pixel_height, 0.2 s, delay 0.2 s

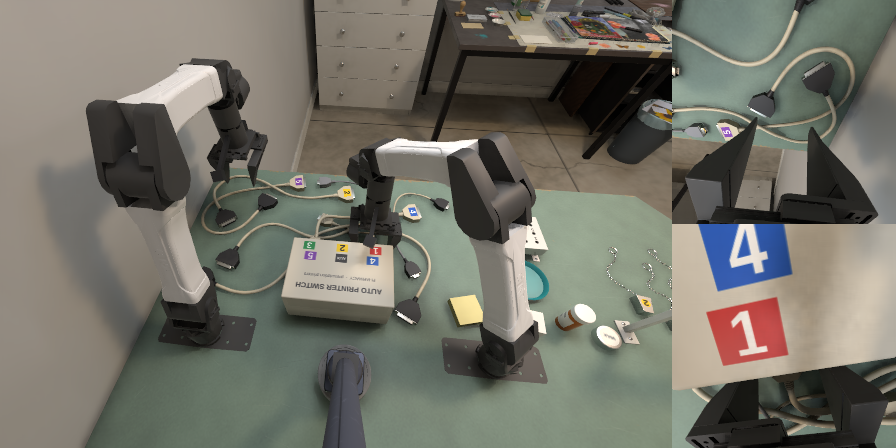R 89 616 353, -3 96 -28, -100 -1 10, 72. L -241 518 509, 0 100 6, -99 -1 15, 66. Camera 636, 0 81 59, 100 0 0

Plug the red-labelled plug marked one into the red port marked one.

R372249038500500500500 L239180118500500500500
